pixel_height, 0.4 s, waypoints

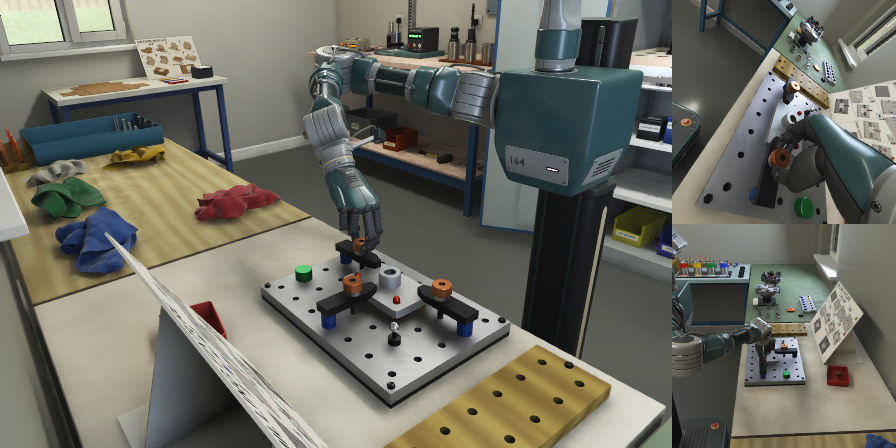R 32 420 849, -2 100 -1, 46 0 -89, 24, tips 14 27 124, 24 65 125, 6 66 125, -10 41 56, -22 42 51. Base. Camera 484, -2 41 91, 100 4 0

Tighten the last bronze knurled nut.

R360240064500567500486t504528490i498486496m499487495r499502499l500500500 B500500500
